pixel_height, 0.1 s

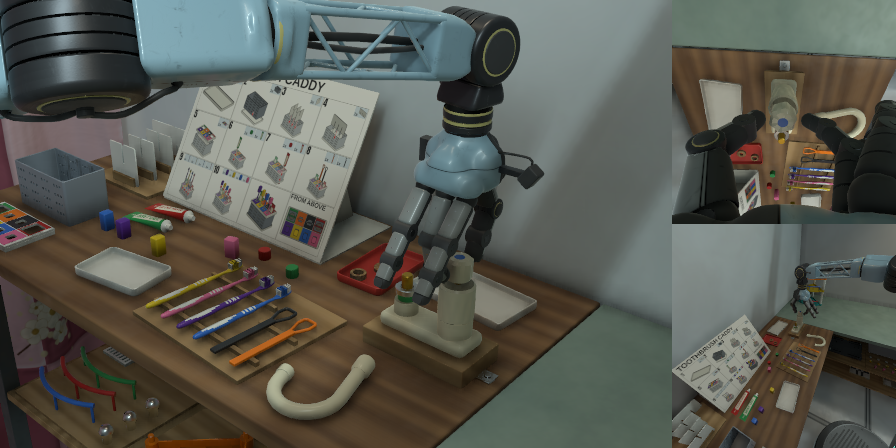R 158 519 975, 0 100 0, -67 0 -75, 49, tips 0 -38 176, 30 119 162, 0 35 178, -30 117 164. Camera 683, 0 44 90, 100 0 0

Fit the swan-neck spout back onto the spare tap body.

R457246179500499500486t500508499i500504496m500487496r500506495
